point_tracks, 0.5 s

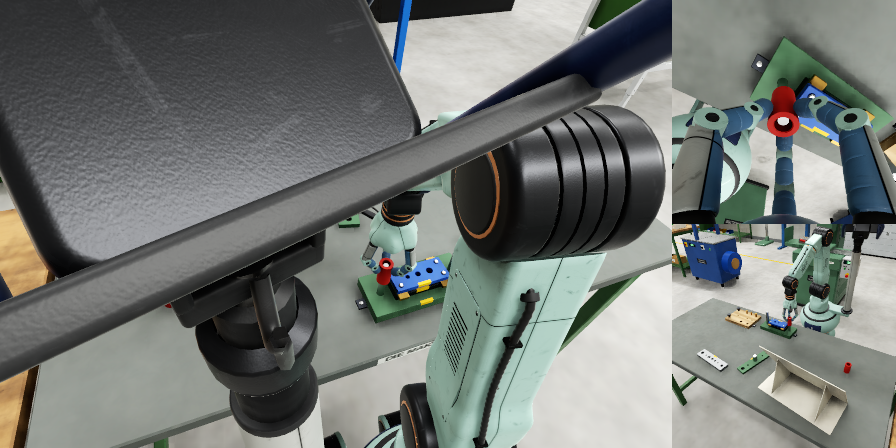R 105 86 790, -4 68 73, 92 -25 28, 25, tips 0 -21 146, 17 9 146, -18 11 146. Base. Camera 759, 3 -69 -73
0: (393.8, 225.2, 0.702)
1: (375.5, 267.0, 0.784)
2: (394.5, 260.9, 0.796)
3: (0.000, -0.021, 0.146)
4: (0.017, 0.009, 0.146)
5: (-0.018, 0.011, 0.146)
base: (0.000, 0.000, 0.000)

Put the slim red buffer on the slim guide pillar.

0: (390.2, 242.5, 0.737)
1: (376.2, 279.6, 0.821)
2: (388.2, 275.6, 0.829)
3: (0.000, -0.013, 0.144)
4: (0.009, 0.004, 0.142)
5: (-0.010, 0.007, 0.142)
